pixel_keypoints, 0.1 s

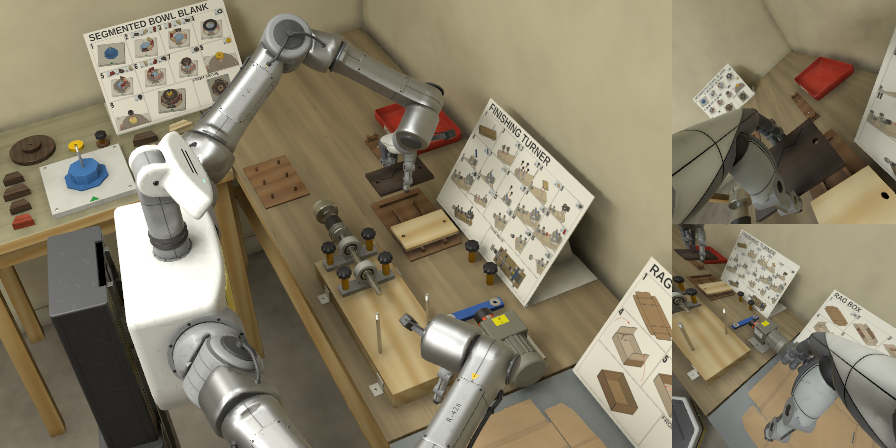R 211 270 1543, -16 69 70, 76 -37 54, 89, tips 10 -2 134, 25 103 136, 6 104 135, -12 104 131. L 151 -119 2116, 2 76 65, 38 60 -70, 84, tips 11 -2 134, 26 -102 136, 7 -102 135, -12 -46 60. Base. Camera 1492, -9 -74 -66

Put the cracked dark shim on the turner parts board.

R638668500599751501639710500t500499500i500500500m500500500r500500500 L563366526570442527555413522t502467497i499515501m499516499r500500500 B500500500
